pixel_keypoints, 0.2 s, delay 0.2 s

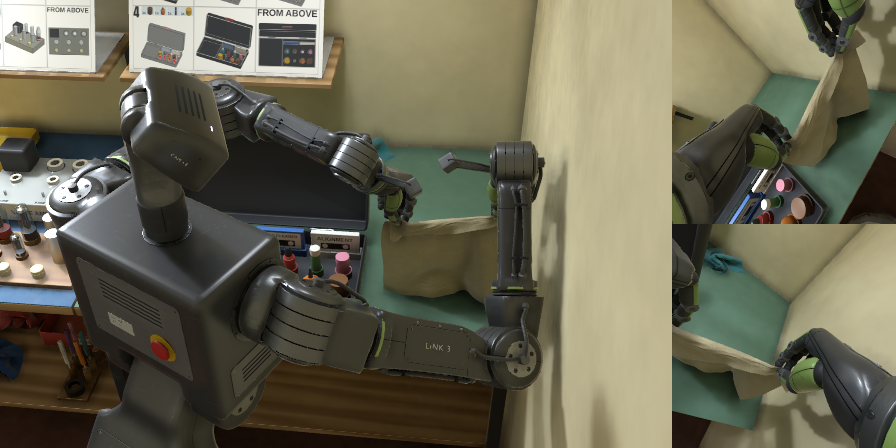R 289 -16 1451, 5 75 66, 23 -65 73, 0, tips 15 45 122, 22 56 125, 5 55 124, -12 52 122, -28 54 109. L 114 -6 1494, 6 76 65, -59 55 -59, 0, tips 16 -46 121, 22 -58 125, 4 -55 123, -13 -53 122, -28 -55 110. Base. Camera 1953, -4 -77 -63

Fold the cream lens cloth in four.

R665409515t502513494i499491497m500497499r500500500l500500500 L560417515559497515565488514t501489495i499510496m500502499r500500500l500500500 B500500500
